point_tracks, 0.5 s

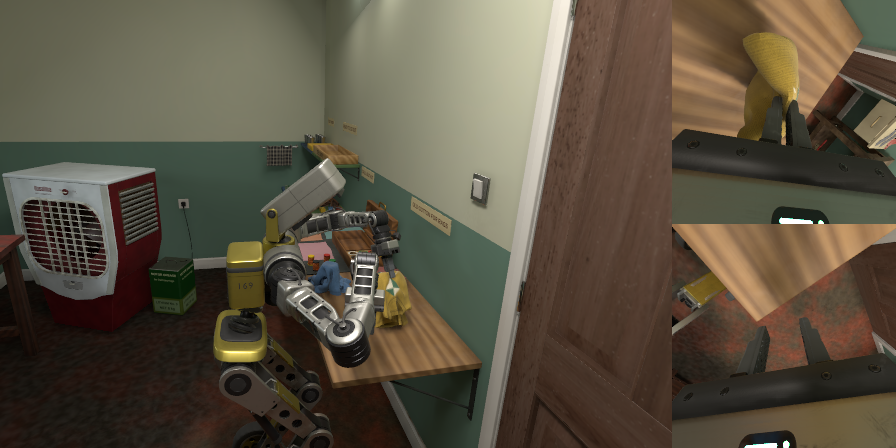R 81 308 1195, -2 95 31, 99 6 -13, 38. L 199 185 1480, 21 97 -8, 47 -17 -86, 7. Base. Camera 1570, 3 -95 -31
0: (364.2, 291.0, 1.158)
1: (352.7, 326.9, 1.199)
2: (372.6, 328.8, 1.191)
10: (382.5, 241.6, 1.489)
11: (392.0, 273.6, 1.468)
12: (387.6, 274.1, 1.491)
base: (0.000, 0.000, 0.000)

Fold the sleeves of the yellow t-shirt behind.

0: (364.2, 291.0, 1.158)
1: (352.7, 327.0, 1.199)
2: (372.6, 328.8, 1.191)
10: (381.1, 238.2, 1.499)
11: (392.8, 269.2, 1.482)
12: (388.0, 270.1, 1.502)
